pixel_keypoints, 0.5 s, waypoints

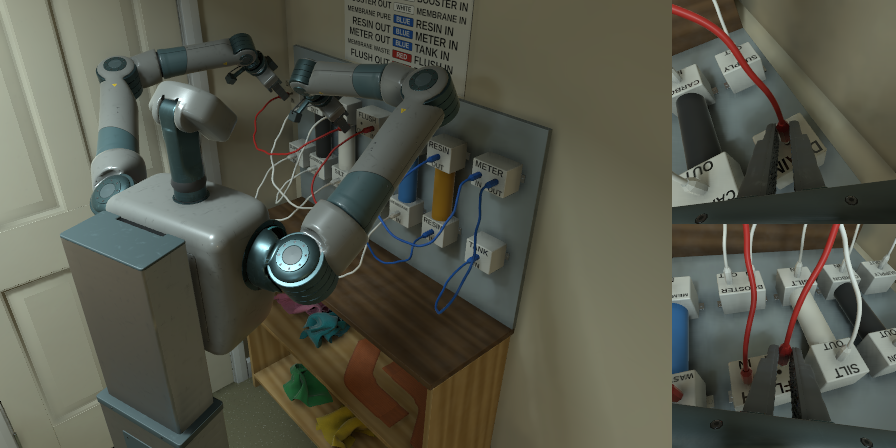R 19 -271 1595, 34 28 90, -58 -69 43, 14. L -170 -415 1851, 35 28 89, -57 -70 44, 14. Base. Camera 1042, -2 -85 -52

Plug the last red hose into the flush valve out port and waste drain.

R491321500507355502503348498 L433275504448301502451307506 B500500500
